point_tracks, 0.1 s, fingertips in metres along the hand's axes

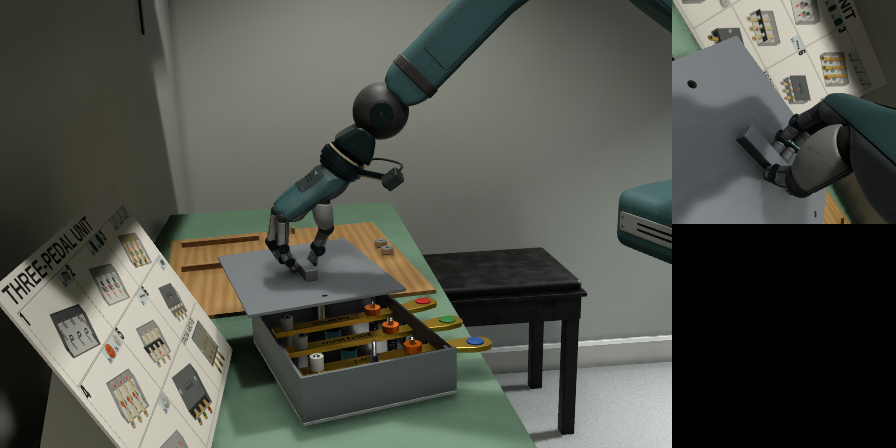R -48 50 1067, -1 88 47, -96 11 -24, 12, tips 15 33 124, 24 59 125, 7 60 125. Base. Camera 1261, -4 -96 -27
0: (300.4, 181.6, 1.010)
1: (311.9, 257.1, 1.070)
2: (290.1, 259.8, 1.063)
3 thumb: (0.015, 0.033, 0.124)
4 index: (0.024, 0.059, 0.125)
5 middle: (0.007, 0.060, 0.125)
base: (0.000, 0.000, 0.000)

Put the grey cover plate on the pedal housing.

0: (315.6, 190.2, 0.999)
1: (321.1, 266.1, 1.059)
2: (307.4, 267.9, 1.053)
3 thumb: (0.017, 0.061, 0.112)
4 index: (0.020, 0.044, 0.119)
5 middle: (0.005, 0.044, 0.118)
base: (-0.001, 0.000, 0.000)
